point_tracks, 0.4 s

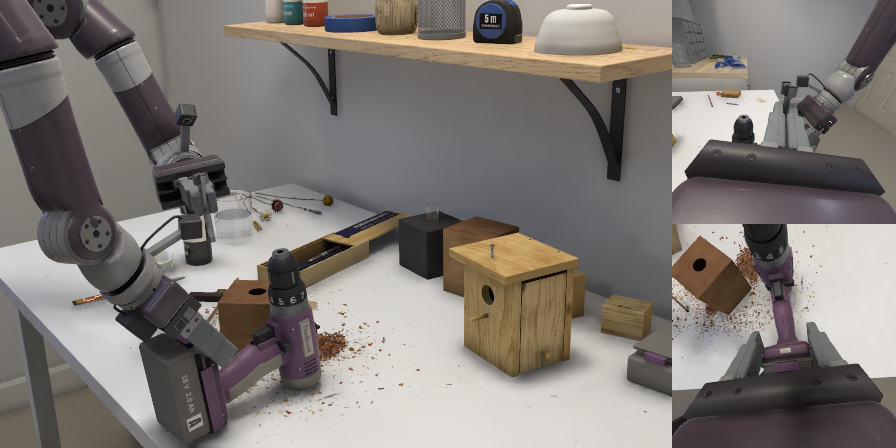R -155 144 1031, 52 60 60, 62 21 -75, 62. L -169 -29 1091, 33 31 -89, -94 24 -27, 7. Camera 559, -4 -95 -31
0: (141.2, 286.7, 0.958)
1: (190.1, 331.3, 1.061)
2: (224.4, 352.9, 1.000)
10: (186.8, 176.1, 1.198)
11: (193.1, 203.0, 1.087)
12: (213.2, 198.2, 1.094)

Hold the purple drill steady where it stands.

0: (141.4, 286.4, 0.959)
1: (192.1, 332.5, 1.058)
2: (222.2, 351.2, 1.004)
10: (212.9, 177.5, 1.180)
11: (224.6, 204.3, 1.071)
12: (239.9, 200.7, 1.076)
